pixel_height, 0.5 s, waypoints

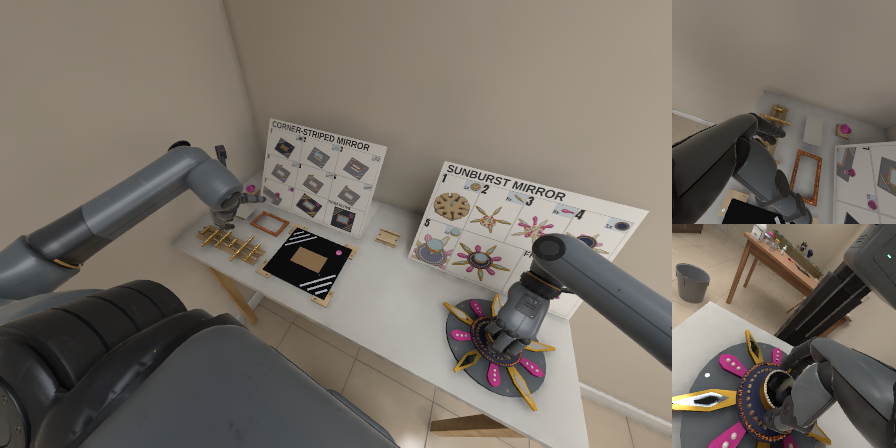R 378 564 167, -1 100 0, -67 -1 -74, 54, tips 17 10 124, 27 81 125, 6 80 124, -13 40 67. L -256 448 468, 32 71 63, 89 -45 6, 96, tips 17 13 122, 29 -106 123, 6 -107 125, -18 -107 121. Base. Camera 613, 0 74 67, 100 0 0

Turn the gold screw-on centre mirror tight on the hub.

R501335046500600499483t501514499i499493499m500495499r500500496 L243206165t500500500i500500500m500500500 B500500500
